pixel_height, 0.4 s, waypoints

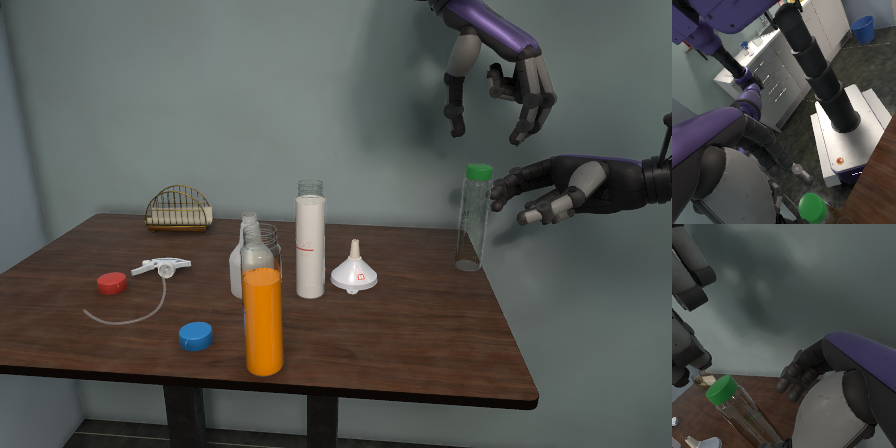R 365 320 961, -89 42 -18, -20 0 98, 85, tips 26 27 218, 41 138 219, 11 137 219, -17 70 116, -38 68 105. L 290 161 946, 0 100 0, -87 0 50, 85, tips 27 -27 217, 41 -137 219, 11 -138 219, -17 -70 116, -37 -68 104. Camera 451, 1 36 93, 100 -2 0

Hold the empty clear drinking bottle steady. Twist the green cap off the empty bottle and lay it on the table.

R488210120501499500484t500508500i500491500m500491500r500500500l501500500 L482150245500492500486t500494500i500509500m500507500r500500500l500501501
